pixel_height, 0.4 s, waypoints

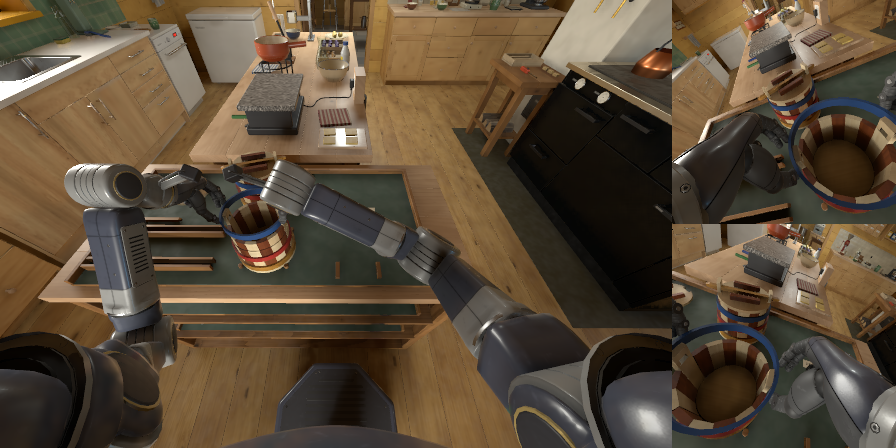R -125 431 382, -27 96 5, 17 -1 99, 42, tips 15 19 124, 23 75 125, 7 76 125, -10 40 66, -22 39 59. L -301 428 381, 23 97 5, 16 1 -99, 42, tips 15 -19 124, 24 -75 125, 6 -75 126, -10 -41 66, -21 -39 59. Base. Head 0 52. Camera 617, 0 78 62, 100 0 0

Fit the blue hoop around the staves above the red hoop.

R286216169510500498499t506500500i501499500m500500500r500501499l500500500 L221216167510501497499t504499500i500503500m500500500r500500499l500500499 B500500500
